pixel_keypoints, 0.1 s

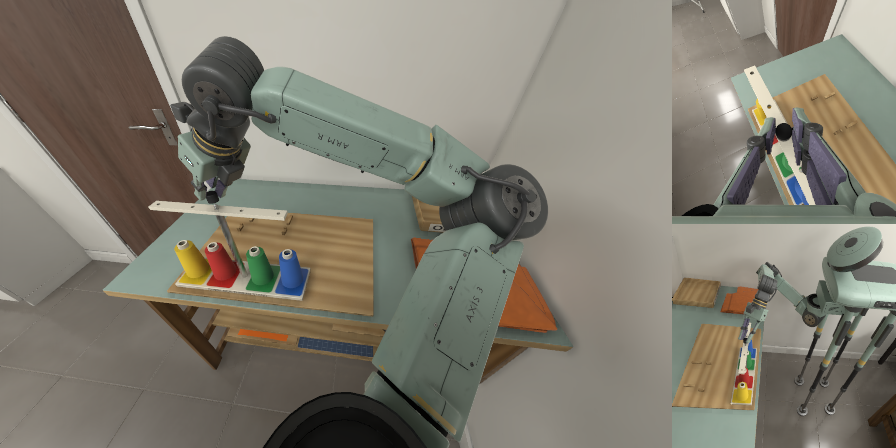R -251 -70 442, -53 35 77, 57 -53 63, 21. Base. Camera 1310, 0 -77 -64

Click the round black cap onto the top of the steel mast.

R381395507366453512381443500 B500500500
